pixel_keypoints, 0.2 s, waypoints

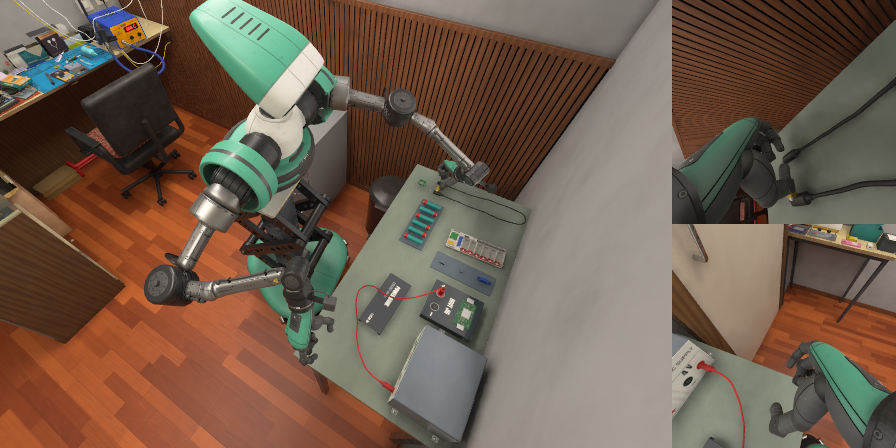R -30 295 781, 50 51 70, -50 83 -24, 37, tips 15 11 114, 15 83 114, 6 44 74, -10 40 66, -22 39 59. L 407 -161 1230, -44 39 81, -28 80 -53, 9, tips 15 -30 105, 18 -65 108, 7 -43 74, -10 -40 66, -22 -39 60. Base. Camera 945, -2 -56 -83

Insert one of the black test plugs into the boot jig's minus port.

R458656500492662499482690502t500500500i500500500m500500500r500499500l501500498 L624416510600446507602435512t503502502i500500500m500500500r500500500l500500500 B500500500
